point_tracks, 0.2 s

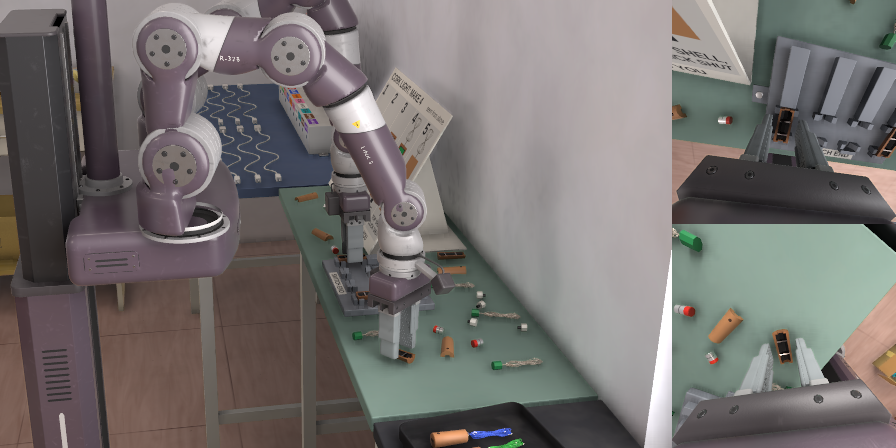R 94 182 1470, -1 93 36, -64 27 -72, 33. L 30 50 1776, 2 94 35, 20 34 -92, 33. Base. Camera 722, 0 -93 -36
0: (399.6, 270.4, 1.427)
1: (407.3, 336.4, 1.489)
2: (386.5, 349.1, 1.451)
10: (350.3, 188.1, 1.734)
11: (354.5, 255.6, 1.752)
12: (348.3, 244.9, 1.801)
base: (0.000, 0.000, 0.000)

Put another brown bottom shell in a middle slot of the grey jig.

0: (399.3, 273.0, 1.428)
1: (407.1, 338.8, 1.491)
2: (386.3, 351.6, 1.452)
10: (350.2, 188.1, 1.734)
11: (354.5, 255.6, 1.752)
12: (348.4, 244.9, 1.801)
